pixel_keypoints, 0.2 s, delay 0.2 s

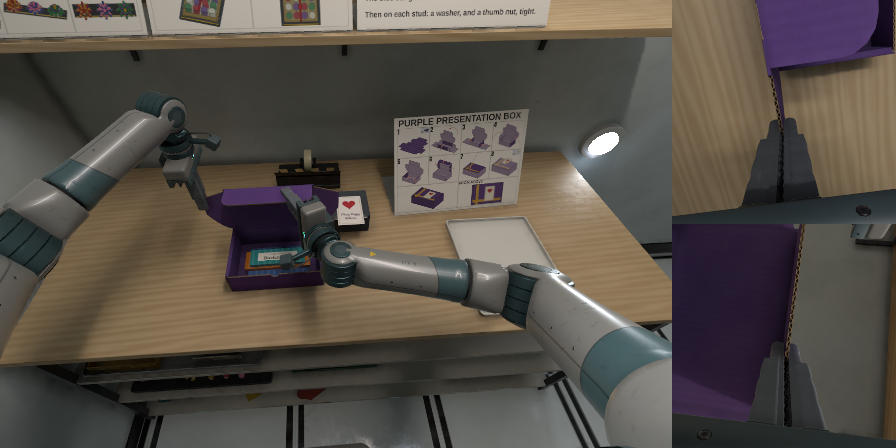R -119 -72 777, -49 -57 66, -1 -75 -66, 2. L -342 -52 826, -1 64 76, 8 76 -64, 2. Base. Camera 1577, 0 -65 -76

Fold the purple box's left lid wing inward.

R472497501452467512450441488 L351415500366471502368466496 B500500500
